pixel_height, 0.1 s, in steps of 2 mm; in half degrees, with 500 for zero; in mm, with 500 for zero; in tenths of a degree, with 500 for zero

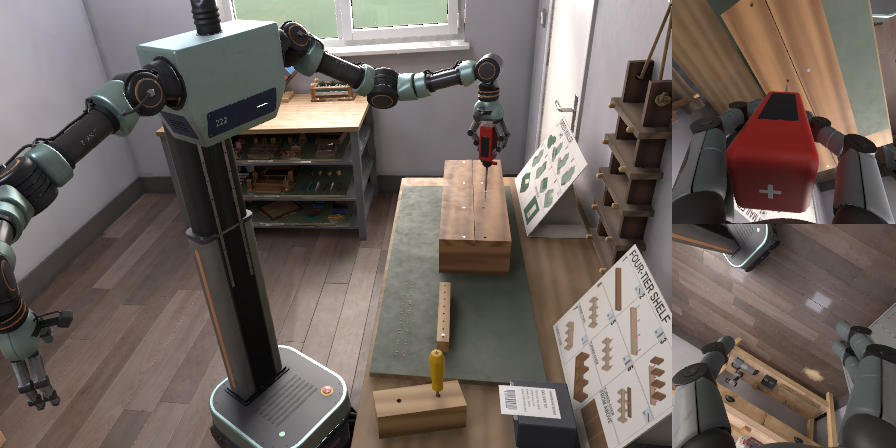R -565 624 656, -10 96 26, 32 28 -91, 112, tips 0 -65 146, 12 65 147, -12 64 147. L 391 647 1468, 1 100 -6, -75 5 66, 35, tips 0 25 144, 12 -28 147, -12 -27 146. Base. Camera 1784, -5 51 86, 100 10 0

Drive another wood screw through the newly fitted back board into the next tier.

R045366580500500500500t500499500i500500500m500500500 L487147569500500500485t500468485i500529490m500529489 B500500500
